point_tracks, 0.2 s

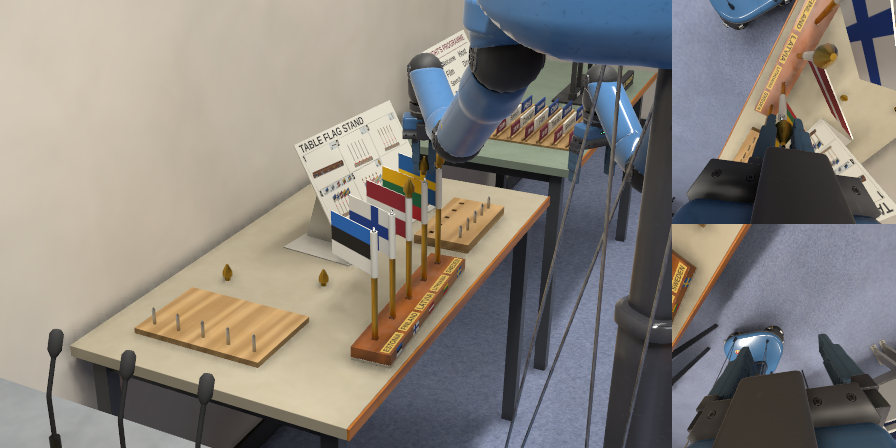R 596 -118 2329, 1 91 40, 89 -19 41, 94. L 198 -128 2252, 2 92 38, -99 -2 12, 23. Base. Camera 1865, -1 -92 -40
0: (595.9, 123.3, 2.280)
1: (571.3, 176.6, 2.305)
2: (609.9, 168.4, 2.352)
10: (423.6, 115.0, 2.206)
11: (413.3, 166.2, 2.254)
12: (432.7, 166.5, 2.249)
base: (0.000, 0.000, 0.000)

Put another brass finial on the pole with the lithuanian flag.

0: (595.3, 123.4, 2.281)
1: (570.7, 176.7, 2.307)
2: (609.3, 168.5, 2.353)
10: (423.1, 115.1, 2.207)
11: (418.1, 166.4, 2.254)
12: (427.0, 166.6, 2.252)
